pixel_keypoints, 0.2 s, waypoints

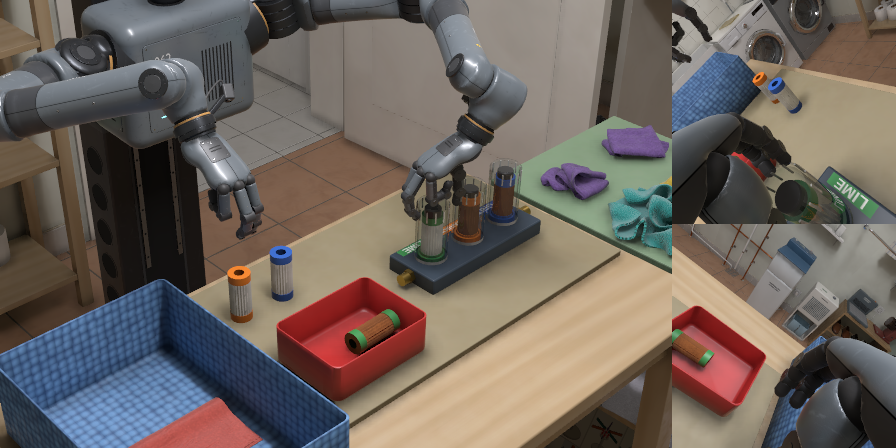R -155 -9 1705, 1 84 54, 65 40 -65, 49, tips 17 14 123, 26 79 125, 6 80 125, -13 40 67. L 169 -35 1917, 2 84 54, 92 -23 33, 68, tips 16 -5 124, 27 -89 125, 6 -89 124, -13 -40 66. Base. Camera 1990, -1 -84 -54

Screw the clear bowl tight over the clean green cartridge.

R393387500384476501412505499t500500500i500500500r500500500 L598377500611454508579486492t500500500i500499500r500500501 B500500500
